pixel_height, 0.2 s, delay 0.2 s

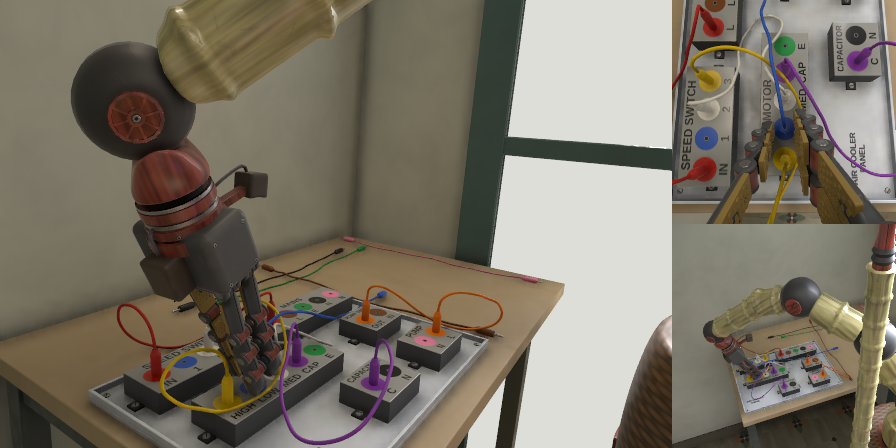R -76 252 456, 24 91 34, 85 -3 -53, 22. Camera 316, 1 22 98, 100 -6 0

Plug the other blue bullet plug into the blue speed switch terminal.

R253323102498503501500
